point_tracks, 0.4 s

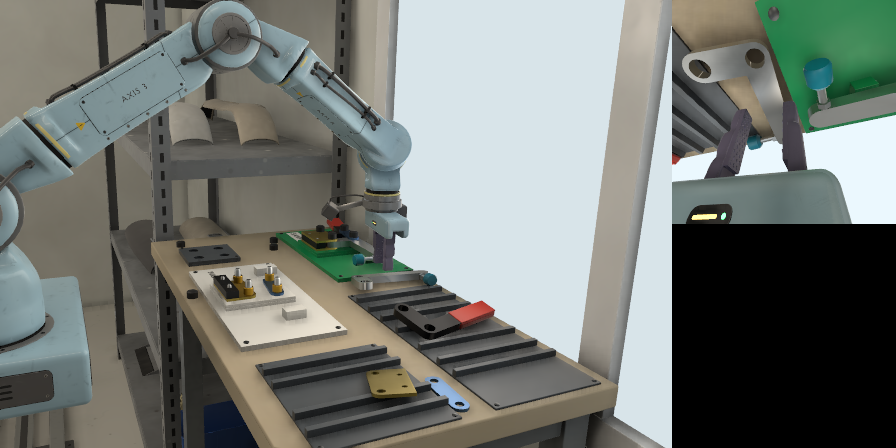R 78 59 1100, -2 97 24, -30 -23 93, 34. Base. Camera 352, 3 -97 -24
0: (381.2, 189.9, 1.071)
1: (384.2, 260.2, 1.074)
2: (373.1, 251.6, 1.125)
base: (0.000, 0.000, 0.000)

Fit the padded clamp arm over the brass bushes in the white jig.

0: (381.3, 199.2, 1.074)
1: (384.4, 269.3, 1.078)
2: (373.4, 260.1, 1.128)
